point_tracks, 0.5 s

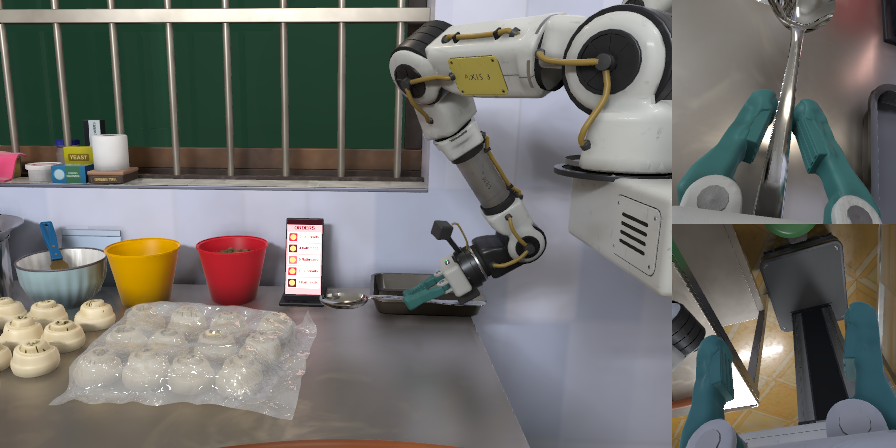R 471 -131 922, 0 98 21, 100 2 -6, 72. L 124 120 945, -85 50 17, 6 -22 97, 10. Camera 388, 0 -98 -22
0: (642.0, 61.2, 0.897)
1: (603.4, 139.8, 0.925)
2: (663.2, 140.2, 0.920)
10: (477.8, 260.6, 0.925)
11: (411.2, 293.9, 0.960)
12: (412.4, 300.3, 0.931)

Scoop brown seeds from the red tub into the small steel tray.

0: (642.2, 61.1, 0.896)
1: (603.5, 139.7, 0.925)
2: (663.3, 140.1, 0.920)
10: (408.3, 219.3, 0.880)
11: (352.3, 250.5, 0.953)
12: (344.5, 254.6, 0.929)
